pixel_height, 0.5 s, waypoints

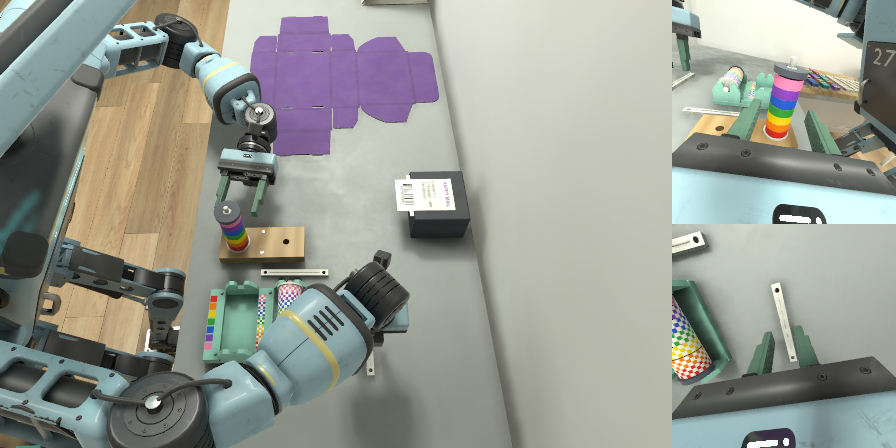R 48 831 284, 0 100 10, 100 0 2, 28. L -202 793 520, -15 6 -99, -99 1 15, 62. Base. Camera 882, -1 85 52, 100 1 0

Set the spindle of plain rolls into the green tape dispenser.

R368330051 L232224087500500500500 B500500500
